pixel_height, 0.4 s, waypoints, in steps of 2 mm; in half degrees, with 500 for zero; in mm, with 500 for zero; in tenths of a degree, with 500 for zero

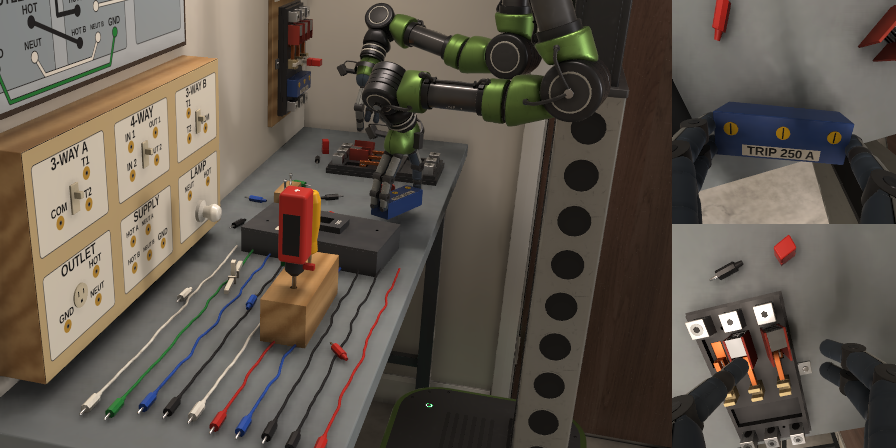R 94 540 2002, -2 100 1, 37 0 93, 65, tips 0 -42 145, 12 41 147, -12 40 147. L 148 577 1592, -1 100 -1, 64 1 77, 113, tips 0 64 148, 12 -66 149, -12 -66 149. Base. Camera 1492, 1 38 93, 100 -4 0

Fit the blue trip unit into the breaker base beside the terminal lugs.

R365119476500500500499t500500500i500500500m500500499 L401174471500495500485t500476503i500522503m500521503 B500500500
